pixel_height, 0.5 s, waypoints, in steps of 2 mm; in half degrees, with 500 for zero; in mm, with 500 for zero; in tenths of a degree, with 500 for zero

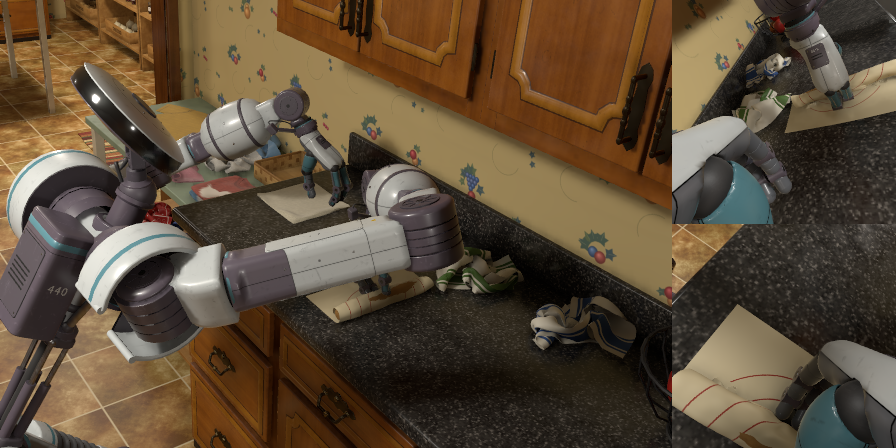R 159 1013 1564, 36 80 -48, -46 60 66, 39, tips 21 28 153, 30 88 154, 6 87 154. L 20 921 1863, 0 100 0, -89 0 46, 45, tips 21 -26 153, 30 -91 155, 6 -91 154. Base. Camera 1957, 3 47 88, 100 -6 0

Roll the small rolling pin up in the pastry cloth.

R378285478518499514506t500499501i500502500m500504501 L322194518500500500501t500500500i500500500m500500500 B500500500
